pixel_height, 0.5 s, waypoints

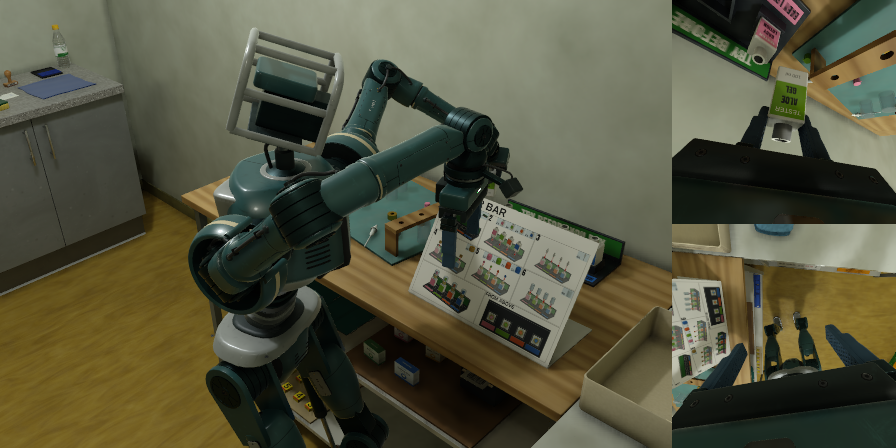R 190 627 1005, 0 100 0, -48 0 -88, 110. L 402 864 1761, 24 76 60, -93 -1 38, 41. Base. Camera 1073, -2 50 87, 100 4 0

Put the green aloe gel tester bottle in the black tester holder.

R460242446 L532197155500540500490
